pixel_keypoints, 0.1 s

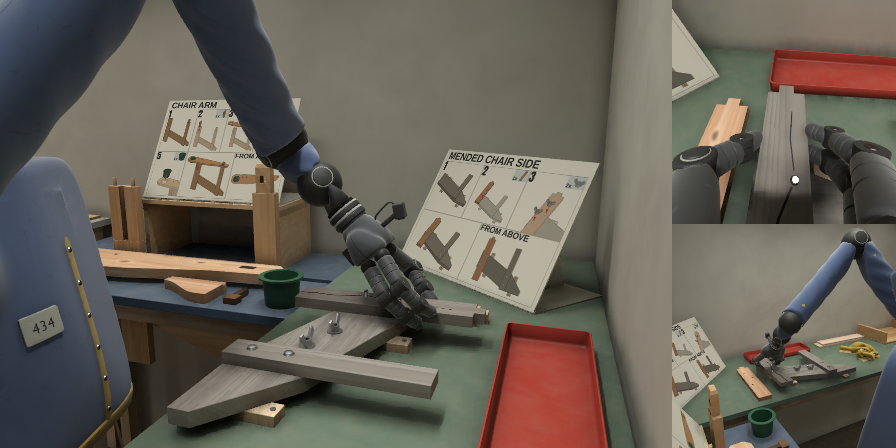R 143 131 915, 65 75 -9, -36 20 -91, 51, tips 0 -37 176, 15 36 178, -15 37 178. Base. Camera 1175, -1 -98 -21

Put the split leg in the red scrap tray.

R538525497590600490582616505t500525492i500481495m500480495 B500500500
